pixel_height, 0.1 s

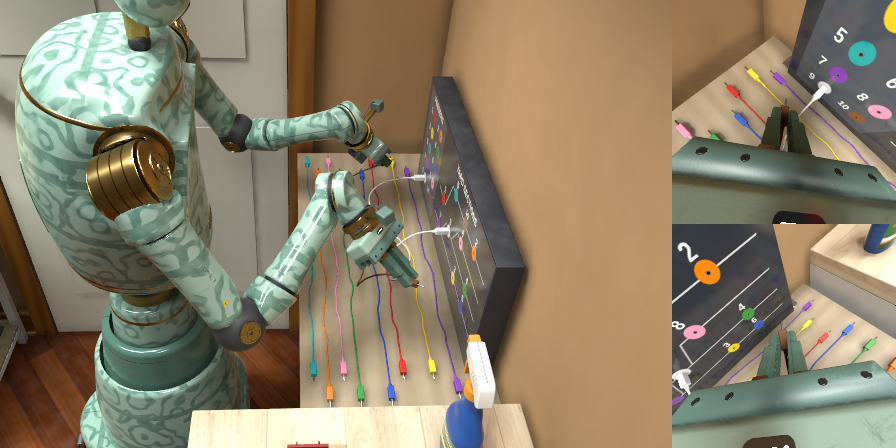R 171 864 845, 67 64 -36, -51 5 -86, 11. L 156 926 1306, 51 76 40, 60 3 -80, 11. Base. Camera 1026, 3 66 75, 100 -4 0

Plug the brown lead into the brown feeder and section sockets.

R415257187499471503489 L391169095499529497489 B500500500
